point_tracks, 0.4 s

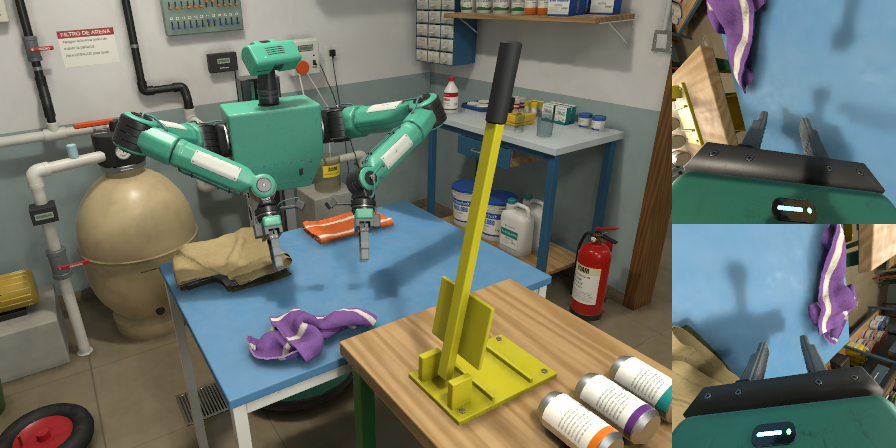R -155 106 1423, 20 97 -15, 21 -20 -96, 47. L 76 87 1438, 1 98 -17, -1 17 98, 48. Base. Camera 1586, -5 -91 -41
0: (268.2, 219.1, 1.441)
1: (275.2, 264.4, 1.455)
2: (278.0, 261.2, 1.391)
10: (362.3, 211.7, 1.459)
11: (362.6, 257.0, 1.472)
12: (364.1, 254.1, 1.405)
base: (0.000, 0.000, 0.000)

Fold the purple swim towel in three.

0: (261.3, 233.6, 1.429)
1: (269.6, 279.2, 1.410)
2: (270.7, 271.9, 1.359)
10: (367.9, 227.7, 1.435)
11: (367.3, 273.9, 1.414)
12: (366.4, 266.9, 1.362)
